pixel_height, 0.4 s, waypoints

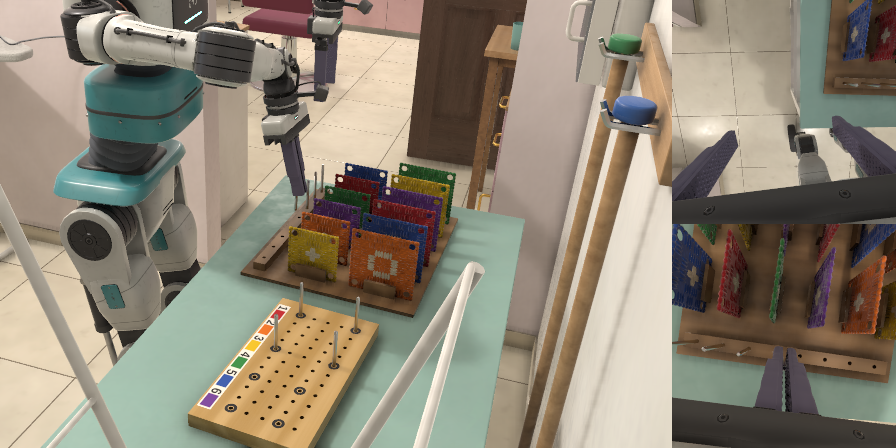R -38 676 1384, 22 97 -7, -33 0 -94, 5. L 5 554 1679, 0 100 0, -17 0 -99, 128. Base. Camera 775, 3 48 88, 100 -6 0

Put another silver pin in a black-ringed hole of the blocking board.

R271201131504500522495 L324086222 B500500500
